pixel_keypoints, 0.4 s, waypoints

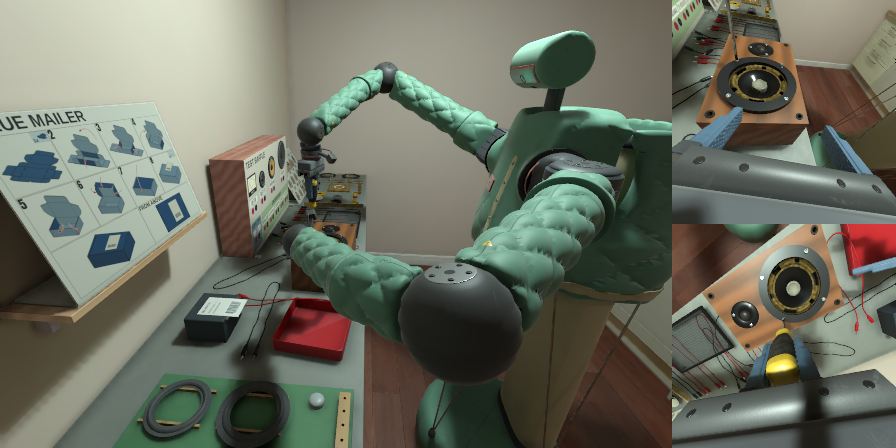R -83 -106 1104, -1 91 41, -39 37 -85, 29. L -26 80 972, 29 17 94, 94 15 -32, 110. Base. Camera 1443, 1 -92 -40

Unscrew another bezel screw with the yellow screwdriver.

R475403503473452497478456507 L477531500 B500500500
